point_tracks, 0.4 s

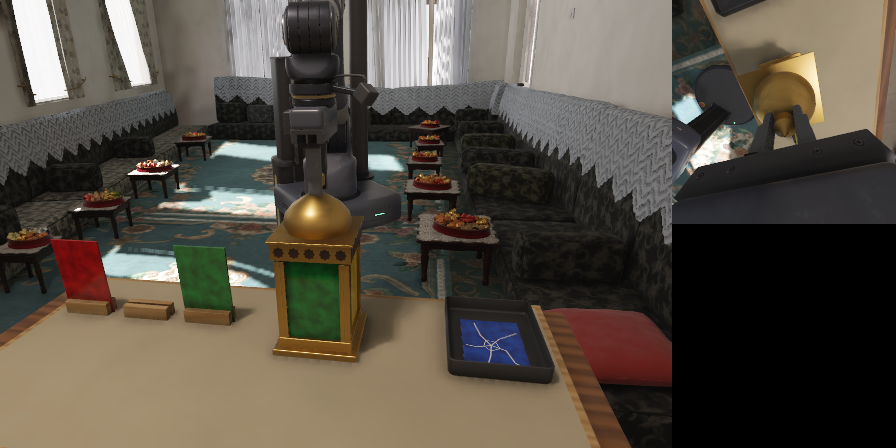R -28 -61 727, 3 94 34, -18 34 -92, 27. Base. Camera 474, -3 -94 -34
0: (313.4, 104.2, 0.686)
1: (320.3, 179.6, 0.749)
2: (313.7, 187.7, 0.705)
base: (0.000, 0.000, 0.000)

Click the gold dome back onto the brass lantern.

0: (314.2, 111.2, 0.689)
1: (319.2, 188.0, 0.739)
2: (316.5, 191.5, 0.721)
